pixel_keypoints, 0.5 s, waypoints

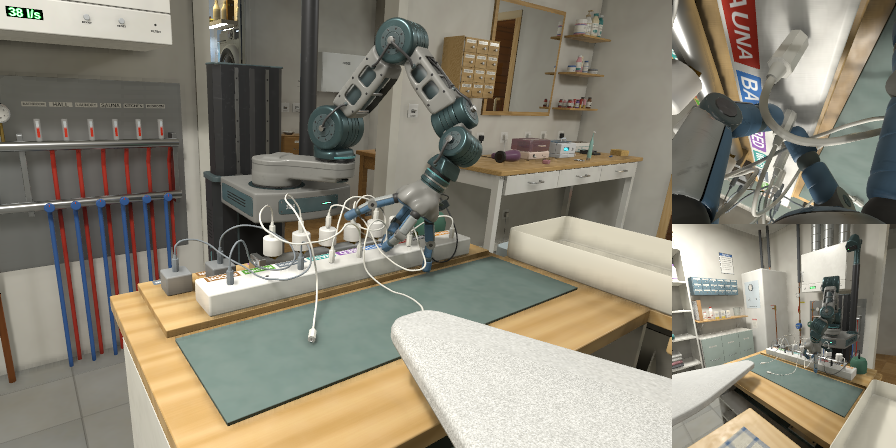R 117 42 1015, -56 79 26, -5 28 -96, 8, tips 0 -14 156, 108 0 150, 0 13 157, -107 0 151. Base. Camera 1180, 4 -96 -28

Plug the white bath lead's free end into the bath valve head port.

R582463500550522506550530494t500494501i515500488m500506501r483500488 B500500500
